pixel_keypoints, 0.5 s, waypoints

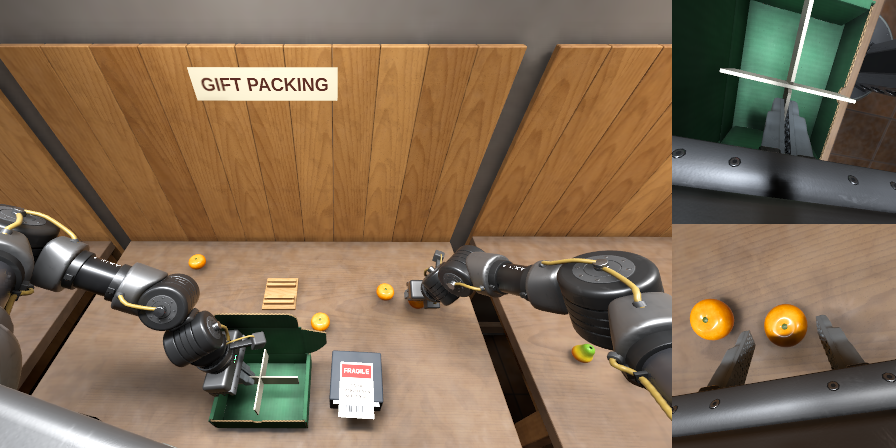R 242 204 867, 0 35 94, 100 1 0, 67. L -194 340 668, 25 68 69, 0 71 -71, 2. Base. Head 15 45. Camera 820, 0 -71 -71

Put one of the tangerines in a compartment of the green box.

R591604544567611538593611538 L390709566415747555417727561 B500500500 E500501
